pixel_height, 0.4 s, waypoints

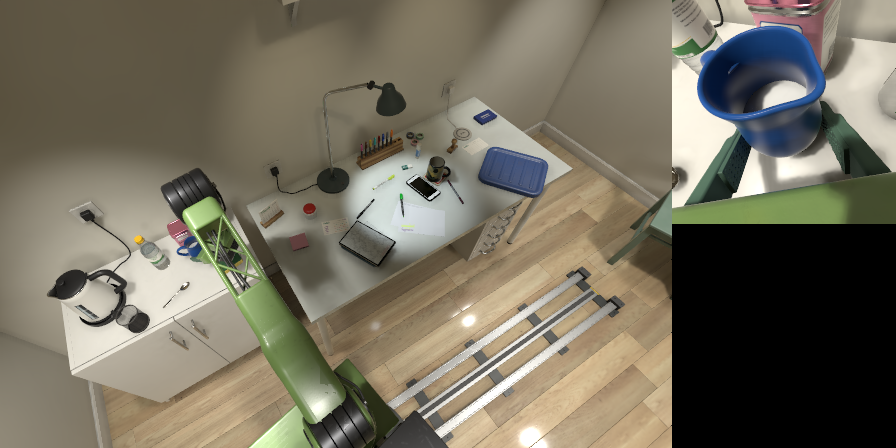R -700 1330 783, -75 59 30, 37 0 93, 72. Base. Camera 1415, -6 83 56, 100 7 0

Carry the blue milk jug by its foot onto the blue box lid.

R202246149500497500490 B500500500
